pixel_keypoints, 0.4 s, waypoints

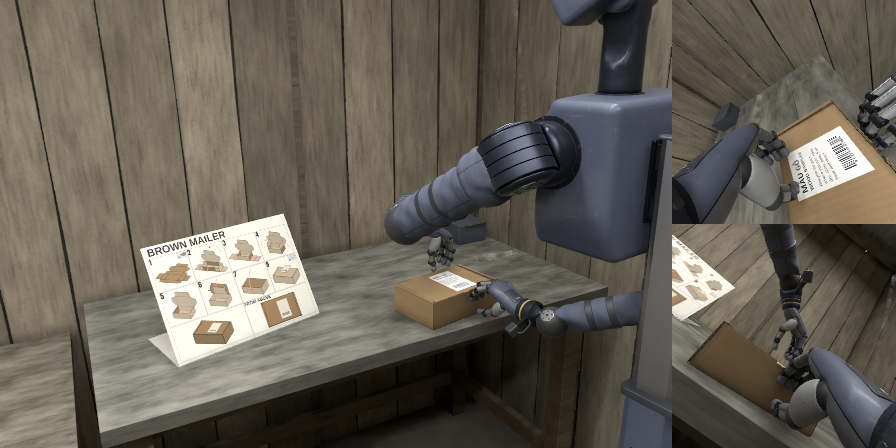R 379 214 1547, -42 38 83, -36 -90 23, 22, tips 15 29 124, 21 65 125, 4 65 125, -12 66 122, -28 68 109. L 296 114 1648, 6 95 30, -77 24 -59, 38, tips 15 -20 124, 21 -73 125, 4 -74 125, -13 -74 122, -27 -75 109. Base. Camera 1522, -4 -95 -30

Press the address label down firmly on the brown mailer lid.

R670600499642627500638609499t500501500i500500500m499501500r500500500l500500500 L602505502597568504608560501t500500500i500500500m500500500r500500500l500501500 B499500501
